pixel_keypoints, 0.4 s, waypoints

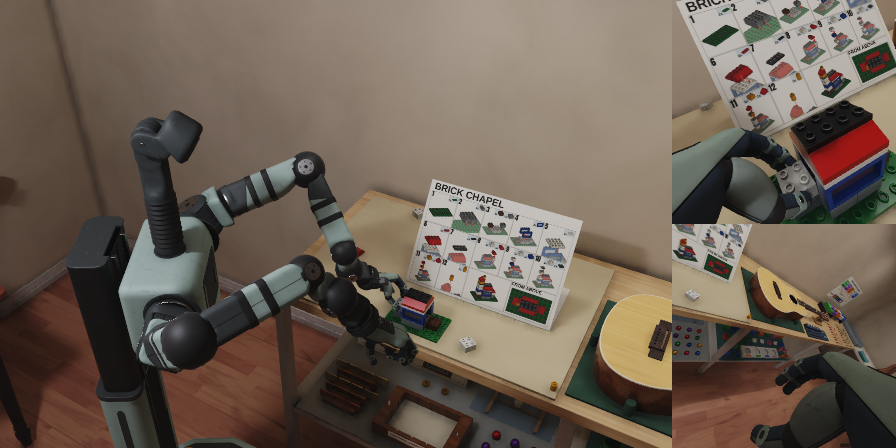R 102 259 1360, 2 82 58, 100 -7 6, 45, tips 12 10 104, 19 68 105, 5 68 105, -8 34 55. L 173 209 1905, 46 84 28, -51 51 -69, 26, tips 13 -19 104, 20 -58 105, 6 -58 105, -9 -36 47. Base. Camera 1335, -2 -81 -58

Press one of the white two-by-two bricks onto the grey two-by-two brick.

R553630500534701500570697500t500500500i500501500m500501500r500500499 L543562502560622504565612499t503470488i498516495m499515494r500500500 B500500500
